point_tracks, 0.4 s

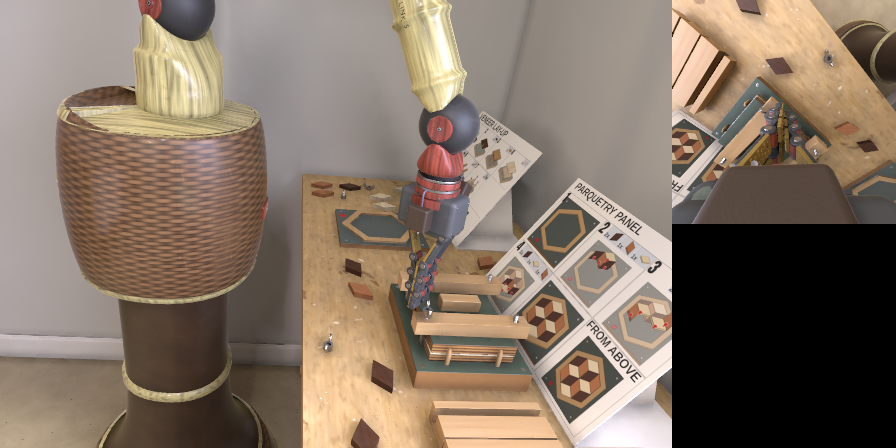R 130 112 789, -9 90 42, -75 -34 56, 0. Base. Camera 556, 10 -90 -43
0: (428.2, 225.7, 0.738)
1: (420.7, 294.9, 0.783)
2: (410.2, 289.7, 0.794)
base: (0.000, 0.000, 0.000)

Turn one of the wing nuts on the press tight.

0: (457.7, 228.4, 0.741)
1: (448.3, 297.1, 0.786)
2: (437.5, 291.9, 0.797)
